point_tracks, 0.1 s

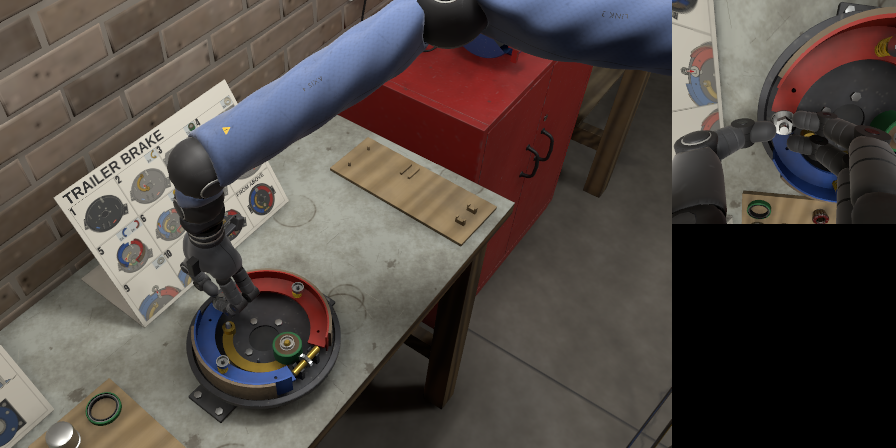R -211 138 1310, 1 67 74, 81 43 -40, 15, tips 0 -21 158, 15 19 161, -15 15 159. Base. Camera 1140, -1 -67 -74
0: (211.1, 256.5, 1.221)
1: (213.4, 293.4, 1.317)
2: (227.4, 302.3, 1.304)
3: (0.000, -0.021, 0.158)
4: (0.015, 0.019, 0.161)
5: (-0.015, 0.015, 0.159)
base: (0.000, 0.000, 0.000)

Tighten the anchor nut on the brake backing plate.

0: (211.2, 257.2, 1.223)
1: (211.4, 297.2, 1.315)
2: (229.7, 299.8, 1.310)
3: (0.000, -0.020, 0.158)
4: (0.015, 0.018, 0.160)
5: (-0.015, 0.018, 0.159)
